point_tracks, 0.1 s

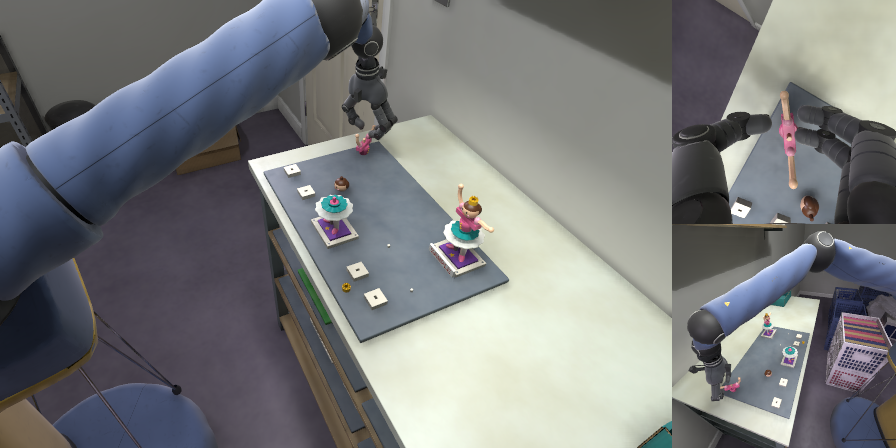R 91 -265 1284, 6 65 76, 77 45 -45, 28, tips 0 -26 159, 15 25 160, -15 25 160. Camera 764, 1 -72 -69
0: (366.7, 92.6, 1.194)
1: (360.3, 126.3, 1.295)
2: (374.0, 132.4, 1.274)
3: (0.000, -0.026, 0.159)
4: (0.015, 0.025, 0.160)
5: (-0.015, 0.025, 0.160)

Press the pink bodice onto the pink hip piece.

0: (365.7, 93.5, 1.189)
1: (356.6, 128.2, 1.289)
2: (374.0, 134.8, 1.265)
3: (0.000, -0.031, 0.159)
4: (0.015, 0.029, 0.161)
5: (-0.015, 0.029, 0.160)
